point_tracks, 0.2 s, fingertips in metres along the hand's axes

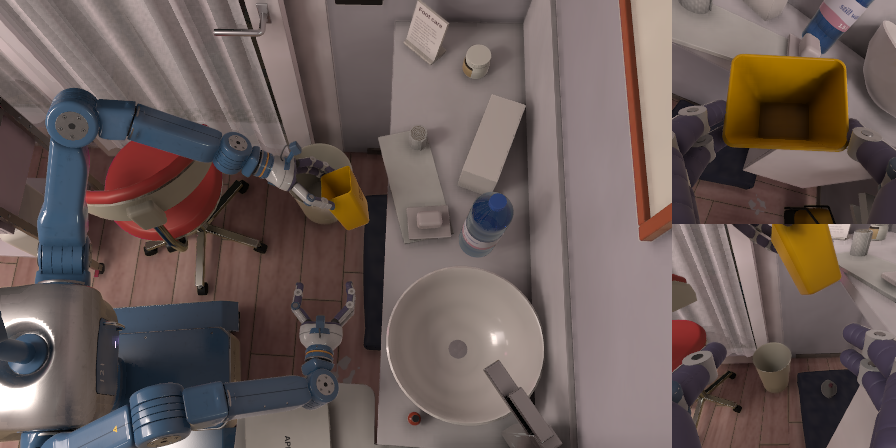R -26 149 1400, 6 -81 58, 100 2 -7, 95, tips 0 -57 146, 12 55 147, -12 55 147. L -19 -82 1422, 88 30 37, 5 71 -70, 87, tips 0 54 145, 12 -50 146, -12 -49 146. Camera 1416, -6 -30 -95
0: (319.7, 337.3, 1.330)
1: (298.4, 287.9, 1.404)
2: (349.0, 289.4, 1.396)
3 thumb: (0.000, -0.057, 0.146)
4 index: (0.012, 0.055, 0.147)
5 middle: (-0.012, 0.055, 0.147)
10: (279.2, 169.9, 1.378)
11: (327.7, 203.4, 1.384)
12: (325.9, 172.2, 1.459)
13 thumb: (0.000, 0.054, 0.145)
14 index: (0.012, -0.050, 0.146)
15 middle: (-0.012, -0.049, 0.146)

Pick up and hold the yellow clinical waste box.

0: (319.8, 337.3, 1.330)
1: (298.3, 287.8, 1.404)
2: (349.1, 289.3, 1.396)
4 index: (0.012, 0.056, 0.147)
5 middle: (-0.012, 0.056, 0.147)
10: (277.0, 187.9, 1.373)
11: (321.3, 224.9, 1.382)
12: (322.4, 198.9, 1.452)
13 thumb: (0.000, 0.027, 0.143)
14 index: (0.012, -0.027, 0.144)
15 middle: (-0.012, -0.026, 0.145)
